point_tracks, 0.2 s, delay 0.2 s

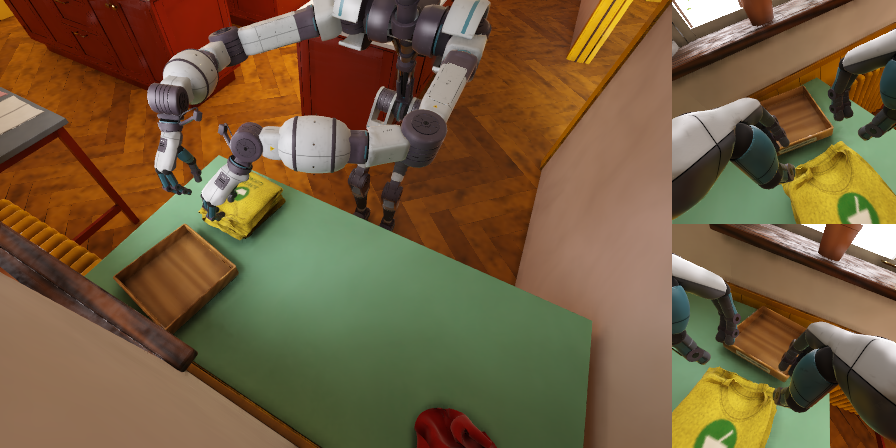R -462 -129 1018, 24 59 77, -51 75 -42, 32, tips 21 32 153, 30 84 154, 6 84 154. L -342 -60 975, -16 36 92, 60 -70 38, 32, tips 22 -31 153, 30 -84 154, 6 -84 154. Base. Camera 974, 2 -58 -82
0: (165.7, 154.2, 0.925)
1: (195.7, 177.0, 1.029)
2: (184.4, 188.3, 1.007)
3: (0.021, 0.032, 0.153)
4: (0.030, 0.084, 0.154)
5: (0.006, 0.084, 0.154)
10: (215.8, 184.8, 0.865)
11: (229.3, 197.6, 0.985)
12: (216.7, 209.2, 0.965)
13: (0.022, -0.031, 0.153)
14: (0.030, -0.084, 0.154)
15: (0.006, -0.084, 0.154)
base: (0.000, 0.000, 0.000)

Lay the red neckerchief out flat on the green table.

0: (166.8, 151.3, 0.924)
1: (196.4, 174.8, 1.027)
2: (185.0, 186.0, 1.005)
3: (0.022, 0.031, 0.153)
5: (0.006, 0.084, 0.155)
10: (217.3, 182.2, 0.863)
11: (230.2, 195.6, 0.983)
12: (217.6, 207.2, 0.962)
13: (0.022, -0.032, 0.153)
15: (0.006, -0.085, 0.154)
